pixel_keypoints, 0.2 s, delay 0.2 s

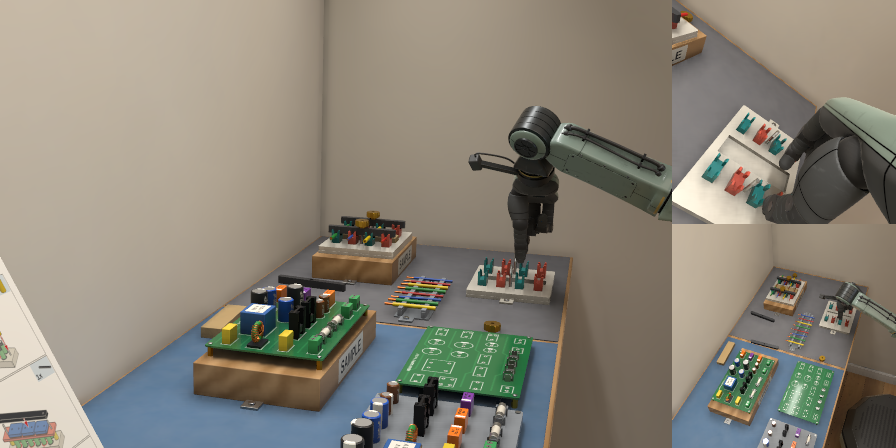R 342 46 1647, -2 97 23, 31 -22 93, 19, tips 19 29 149, 20 84 150, 8 52 88, -13 49 79. Base. Camera 1320, 2 -98 -21

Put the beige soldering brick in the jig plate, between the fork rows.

R688440500680549472688523526t497429479i507569478m497602539r495603546 B500500500
